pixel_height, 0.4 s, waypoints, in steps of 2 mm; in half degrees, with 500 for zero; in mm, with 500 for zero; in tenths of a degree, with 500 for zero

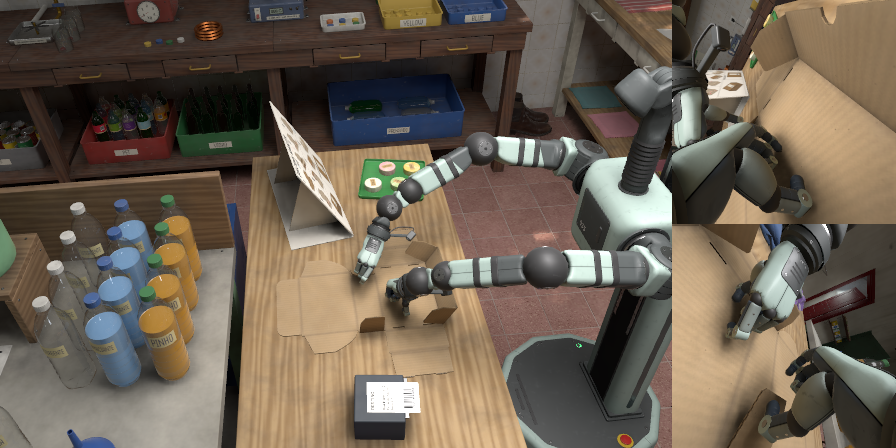R 19 1211 1169, -31 95 -8, -31 -17 -93, 25, tips 13 13 90, 13 65 91, 5 37 62, -8 34 55. L 105 1249 1098, -13 99 -7, 32 -2 -95, 25, tips 16 -13 90, 14 -65 90, 5 -37 63, -9 -34 55. Base. Camera 2069, -3 65 76, 100 5 0

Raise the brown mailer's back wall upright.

R362258440506491506501t500500500i500500500m500500500r500500500 L398310400497499497508t502501500i498487506r500500500 B500500500
